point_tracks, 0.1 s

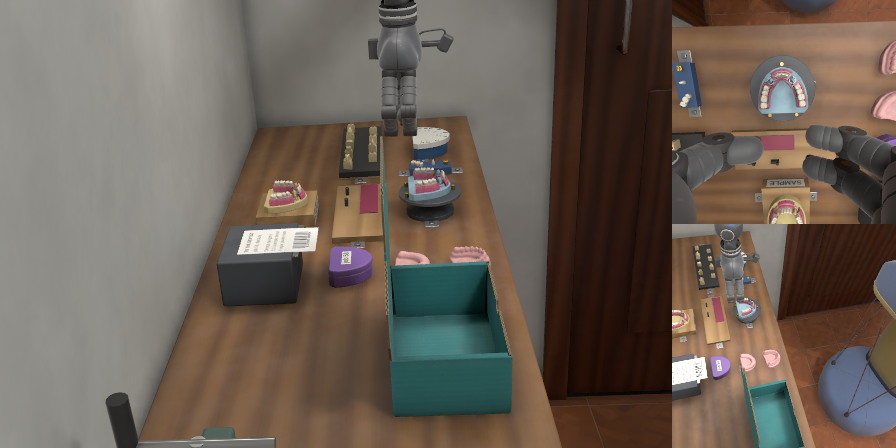R 113 -160 1384, 8 89 44, -14 45 -88, 36, tips 0 -30 158, 15 28 160, -15 28 160. Base. Camera 634, -8 -89 -44
0: (399.0, 57.3, 1.331)
1: (403.4, 122.1, 1.409)
2: (401.3, 133.5, 1.360)
3: (0.000, -0.030, 0.158)
4: (0.015, 0.028, 0.160)
5: (-0.015, 0.028, 0.160)
base: (0.000, 0.000, 0.000)

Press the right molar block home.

done
